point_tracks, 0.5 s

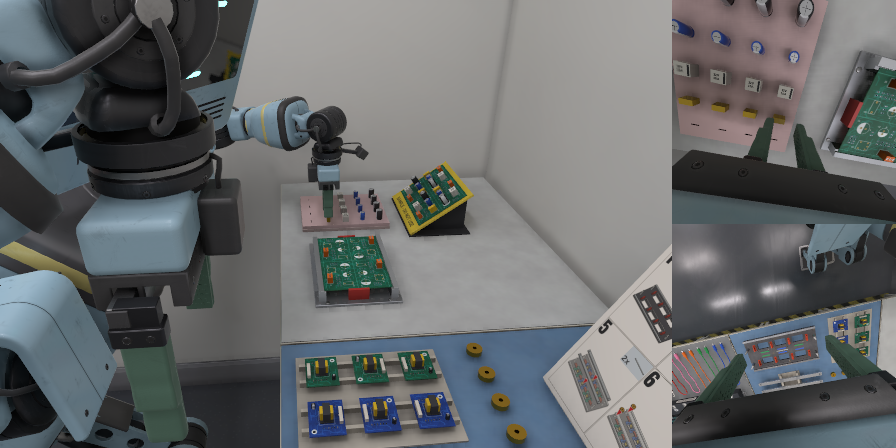R -100 81 325, 0 89 47, -10 -46 88, 110. L -20 -36 1181, 0 89 46, 10 46 -88, 29. Base. Camera 570, 1 -88 -47
0: (153.7, 177.3, 0.269)
1: (163.3, 426.3, 0.268)
2: (198.7, 288.2, 0.383)
10: (326.2, 160.7, 1.126)
11: (327.6, 212.3, 1.159)
12: (325.9, 203.6, 1.203)
base: (0.000, 0.000, 0.000)

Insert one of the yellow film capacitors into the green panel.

0: (153.3, 177.0, 0.269)
1: (162.9, 426.2, 0.268)
2: (198.4, 288.1, 0.382)
10: (326.3, 161.0, 1.134)
11: (327.7, 212.1, 1.168)
12: (326.1, 203.4, 1.211)
